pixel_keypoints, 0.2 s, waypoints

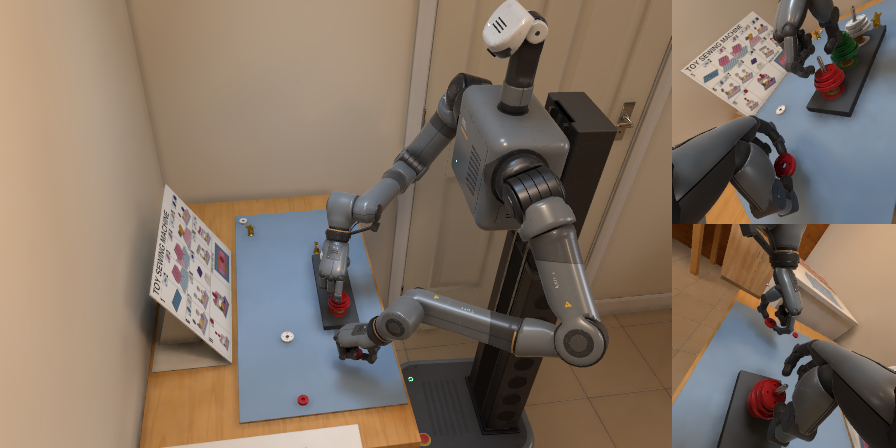R 5 173 1514, -2 78 63, -24 61 -76, 23, tips 17 19 107, 26 73 109, 6 44 72, -13 40 64. L 45 316 1398, -2 78 63, 93 24 -28, 16, tips 17 -24 108, 26 -68 109, 6 -44 66, -13 -41 59. Base. Camera 1181, 2 -78 -63

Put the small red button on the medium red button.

R499530494500576492496589496t500503499i500498499m500500503r500500502 L516615516518668517510664514t501498499i500504499m500499499r500499498 B499500500
